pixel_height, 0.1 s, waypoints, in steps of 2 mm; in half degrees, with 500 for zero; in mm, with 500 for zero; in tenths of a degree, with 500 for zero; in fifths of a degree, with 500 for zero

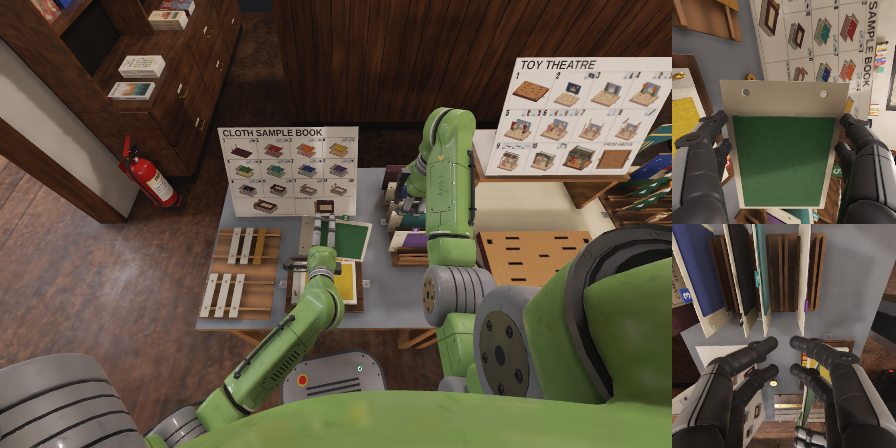R 184 624 419, -13 99 -1, 1 -1 -100, 12, tips 18 -14 146, 18 14 146, -18 14 147, -18 -15 146. L -40 694 352, -4 49 87, 16 -86 49, 124, tips 18 70 148, 18 -70 147, -18 -70 147, -18 70 148. Base. Head -10 60. Camera 1645, 0 87 50, 100 0 0

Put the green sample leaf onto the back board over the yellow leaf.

R424204497501500486501t500500500i500500500m500499500r500500500 L318249469455494495486t500472504i500542505m500542504r500457504 B500500500
